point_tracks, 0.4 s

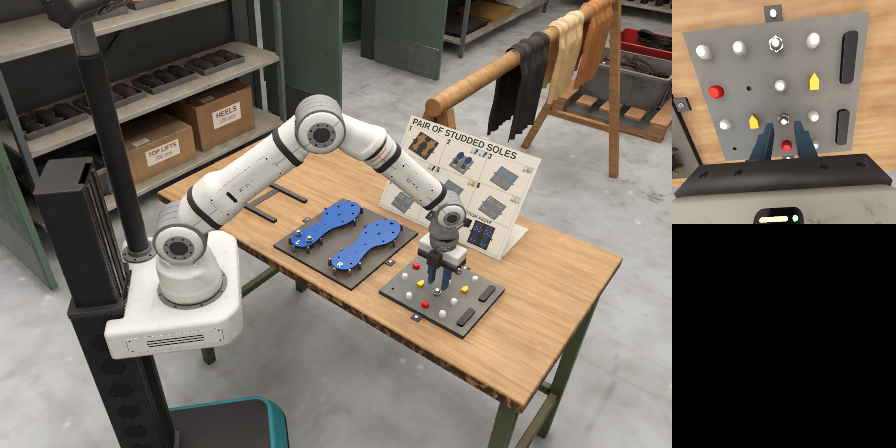R 260 146 1445, 1 80 59, 76 38 -52, 28. Base. Camera 1022, 0 -80 -59
0: (442.1, 243.4, 1.374)
1: (429.2, 276.4, 1.458)
2: (445.5, 284.6, 1.432)
base: (0.000, 0.000, 0.000)

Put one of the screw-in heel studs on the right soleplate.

0: (441.8, 246.3, 1.380)
1: (428.8, 279.0, 1.464)
2: (445.1, 287.2, 1.439)
